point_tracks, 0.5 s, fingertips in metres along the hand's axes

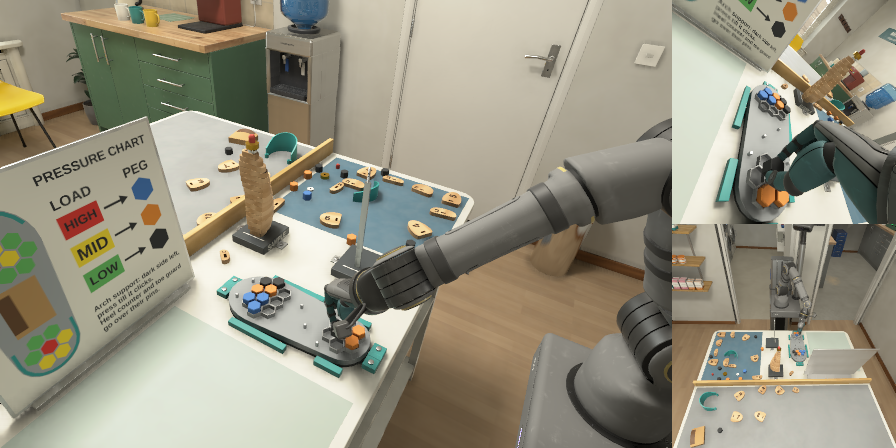R 3 164 673, -7 81 58, -51 -53 68, 9, tips 14 24 104, 13 53 106, 5 38 53. Base. Camera 596, 7 -81 -58
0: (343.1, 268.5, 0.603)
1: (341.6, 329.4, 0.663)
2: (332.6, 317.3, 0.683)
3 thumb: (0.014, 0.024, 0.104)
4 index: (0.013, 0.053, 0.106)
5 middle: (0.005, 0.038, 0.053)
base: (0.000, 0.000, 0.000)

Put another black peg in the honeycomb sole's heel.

0: (342.6, 275.7, 0.608)
1: (340.1, 333.6, 0.671)
2: (333.8, 325.1, 0.685)
3 thumb: (0.015, 0.035, 0.101)
4 index: (0.015, 0.042, 0.102)
